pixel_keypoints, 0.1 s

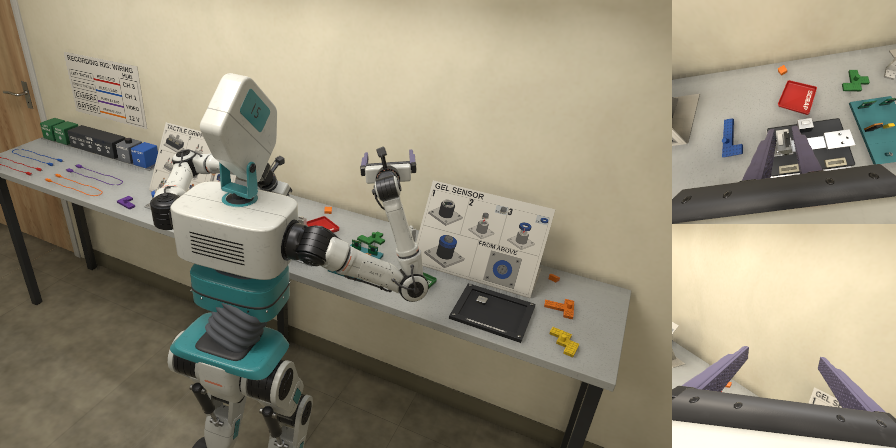R 165 -213 1811, 9 -45 89, 99 -5 -13, 128. L -183 -57 2084, 25 46 85, 88 26 -40, 30. Base. Camera 1178, 2 -86 -51

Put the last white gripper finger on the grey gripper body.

R552418502535399500569396503 L437449499455476499443471499
